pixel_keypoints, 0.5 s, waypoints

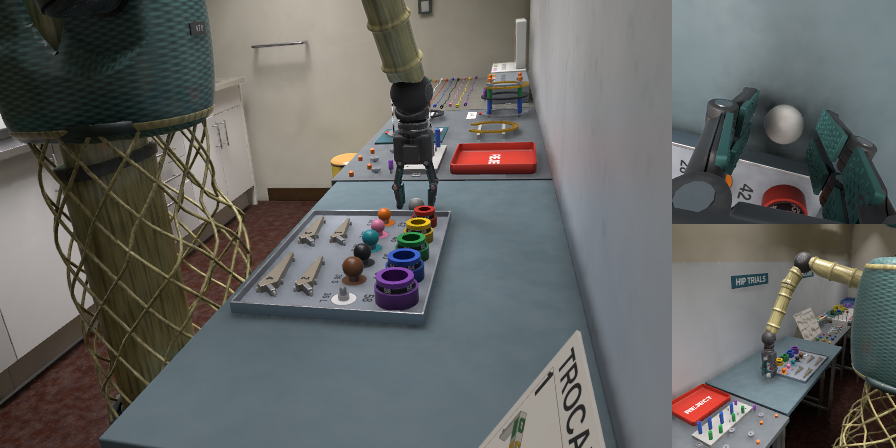R 178 -57 1225, 9 93 35, 96 1 -28, 55. Base. Camera 431, -9 -93 -35

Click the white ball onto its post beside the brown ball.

R576381500569460496588460503 B500500500
